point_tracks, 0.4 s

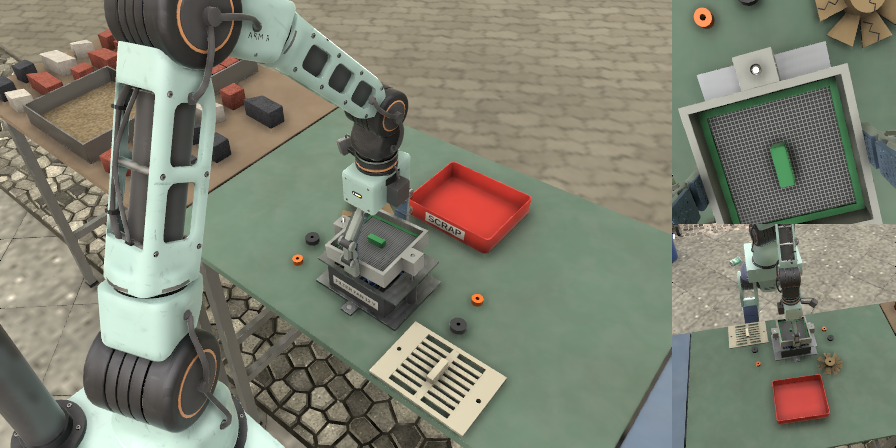R 71 37 1010, 6 71 71, 65 -56 51, 123. Base. Camera 812, -6 -73 -68
0: (376.0, 192.4, 0.926)
1: (349.9, 270.2, 0.974)
2: (401.5, 221.2, 1.047)
base: (0.000, 0.000, 0.000)

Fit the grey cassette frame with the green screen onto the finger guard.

0: (375.6, 193.9, 0.928)
1: (351.8, 270.2, 0.978)
2: (399.9, 223.6, 1.047)
